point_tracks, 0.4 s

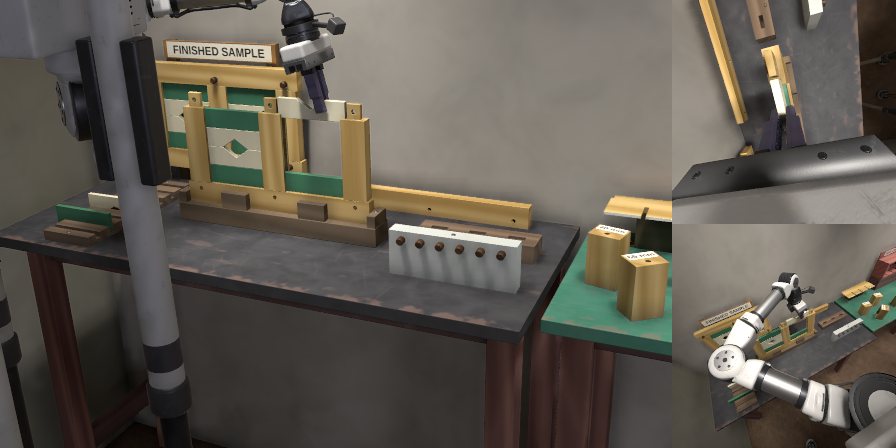R -25 -219 1559, 27 93 26, -44 36 -83, 8. Base. Camera 630, -4 -93 -37
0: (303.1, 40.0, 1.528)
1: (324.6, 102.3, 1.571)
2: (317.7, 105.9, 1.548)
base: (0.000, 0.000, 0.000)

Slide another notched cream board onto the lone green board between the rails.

0: (303.6, 46.5, 1.533)
1: (324.1, 109.0, 1.573)
2: (319.2, 111.7, 1.556)
